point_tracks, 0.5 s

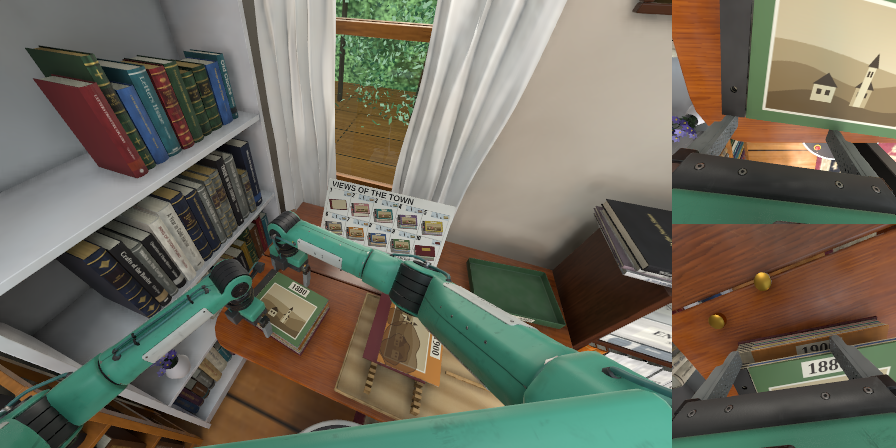R -146 168 822, -3 76 65, 87 34 -36, 110. L -237 277 712, 0 73 68, 87 34 -36, 110. Base. Head -6 45. Camera 775, 2 -70 -71
0: (287.1, 248.8, 0.745)
1: (274.9, 266.3, 0.846)
2: (306.9, 282.9, 0.798)
10: (240.3, 298.6, 0.630)
11: (268.8, 332.5, 0.688)
12: (234.5, 310.2, 0.735)
base: (0.000, 0.000, 0.000)
head: (-0.104, 0.787)

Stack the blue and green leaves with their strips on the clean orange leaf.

0: (284.8, 250.4, 0.741)
1: (272.0, 269.1, 0.838)
2: (304.4, 285.5, 0.792)
10: (241.5, 295.3, 0.631)
11: (271.2, 327.8, 0.692)
12: (236.6, 306.5, 0.739)
head: (-0.105, 0.790)
